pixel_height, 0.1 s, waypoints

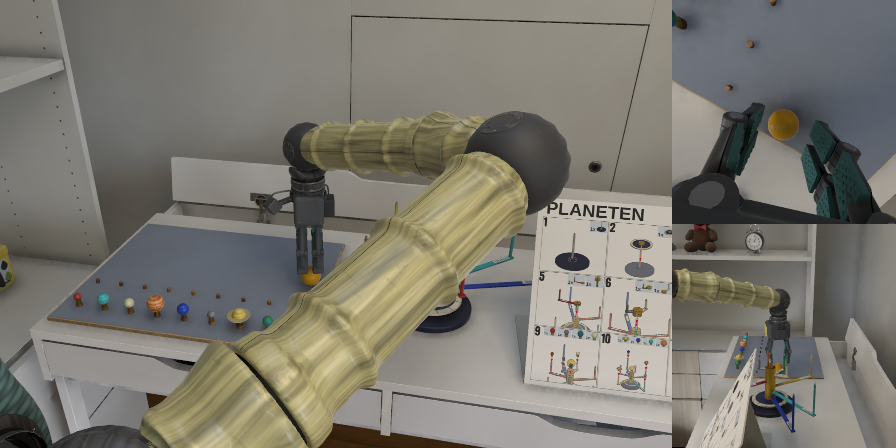R -52 597 1010, 0 100 0, -6 0 100, 54. Camera 669, 0 46 89, 100 0 0

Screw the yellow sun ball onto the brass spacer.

R309272037500501500500
